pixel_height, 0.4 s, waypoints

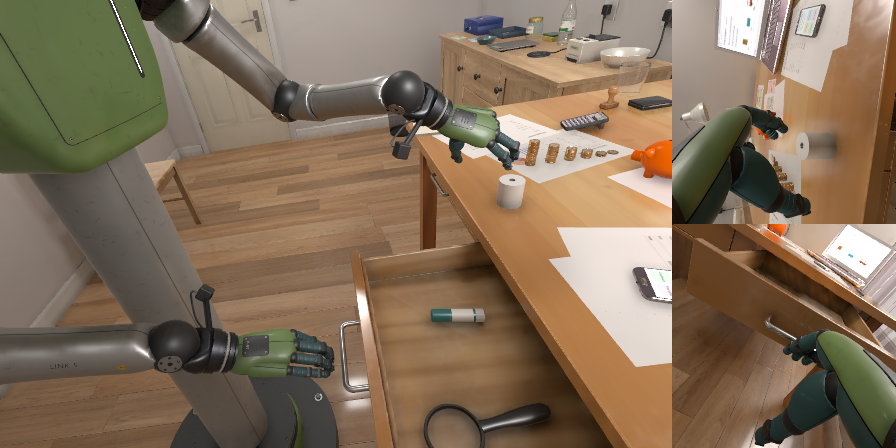R -142 551 380, 28 94 20, 95 -30 5, 96, tips 15 -8 124, 21 102 125, 4 102 126, -12 103 122, -28 101 104. L 251 337 658, 40 81 43, -81 10 57, 83, tips 14 2 125, 24 -96 126, 6 -96 126, -10 -40 66, -22 -39 59. Camera 570, -8 56 82, 99 14 0

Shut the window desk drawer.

R299361019500500500499t500500501i500500499m500500500r500500500l500500499 L459151255500500501504t500502500i500498500m500498500r500500501l500499500
